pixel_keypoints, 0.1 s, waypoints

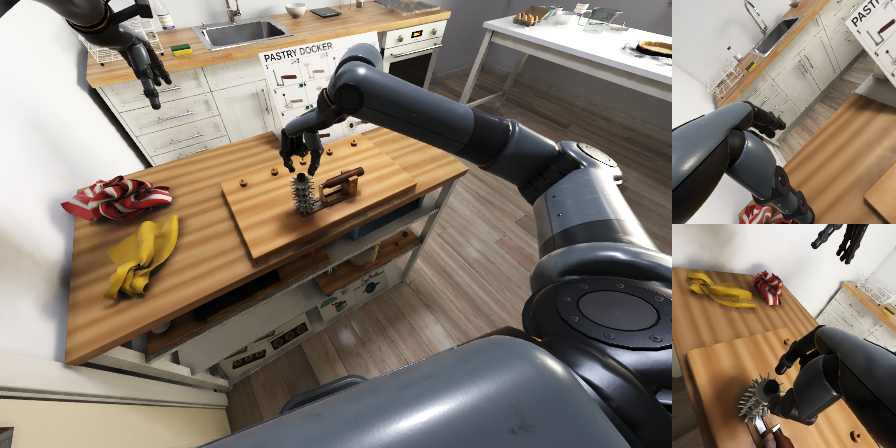R -76 -127 548, -7 74 67, -91 -33 27, 15, tips 16 24 123, 25 68 125, 6 44 74, -13 40 65. L -386 -291 533, 0 61 79, 31 75 -58, 96, tips 17 13 122, 29 -106 123, 6 -107 125, -18 -107 121. Camera 522, 0 -61 -79

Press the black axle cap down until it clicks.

R474336497482423495466415498t500499500i500500500m500500501r500500500 L284195500319317500325283500
